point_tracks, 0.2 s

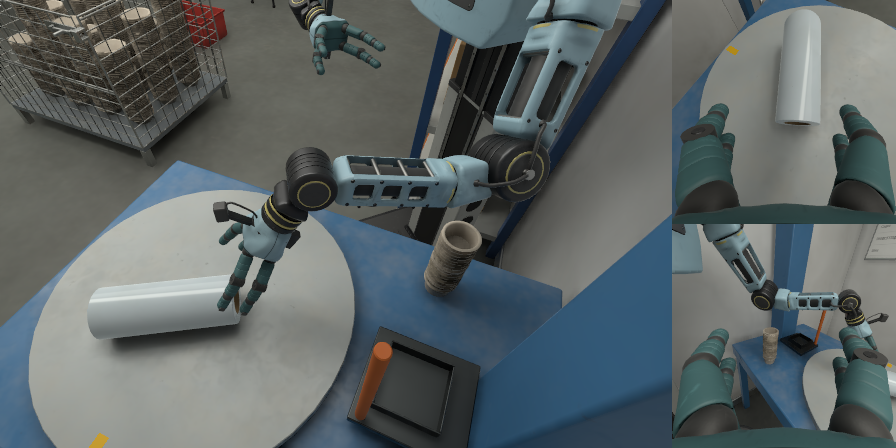R 29 -339 732, 44 75 -50, -89 26 -38, 112, tips 19 -66 131, 19 66 131, -19 66 131, -19 -66 131. L -168 79 599, -61 64 48, -20 -70 68, 112, tips 19 66 131, 19 -66 131, -19 -66 131, -19 66 131. Camera 694, 2 -62 -78
0: (324.1, 28.4, 0.792)
1: (376.2, 53.9, 0.757)
2: (319.9, 59.6, 0.707)
3: (0.019, -0.066, 0.131)
4: (0.019, 0.066, 0.131)
5: (-0.019, 0.066, 0.131)
6: (-0.019, -0.066, 0.131)
10: (271.8, 224.6, 0.542)
11: (233.7, 241.0, 0.644)
12: (234.6, 304.0, 0.555)
13: (0.019, 0.066, 0.131)
14: (0.019, -0.066, 0.131)
15: (-0.019, -0.066, 0.131)
16: (-0.019, 0.066, 0.131)

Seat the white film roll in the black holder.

0: (324.1, 28.5, 0.792)
1: (376.3, 54.0, 0.757)
2: (319.9, 59.7, 0.707)
10: (260.1, 234.2, 0.571)
11: (224.8, 248.7, 0.672)
12: (219.6, 308.5, 0.577)
